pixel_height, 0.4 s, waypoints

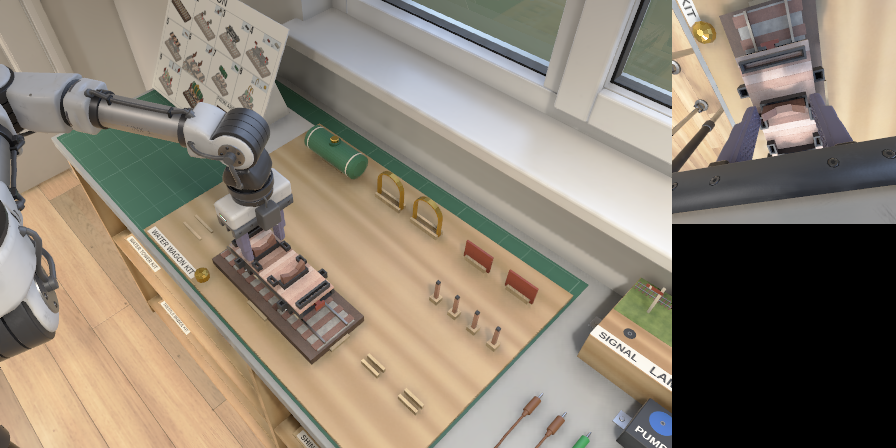R -155 703 579, -1 100 1, 74 0 67, 54. Base. Camera 817, -4 75 66, 100 5 0

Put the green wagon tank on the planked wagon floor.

R272211141500500500515
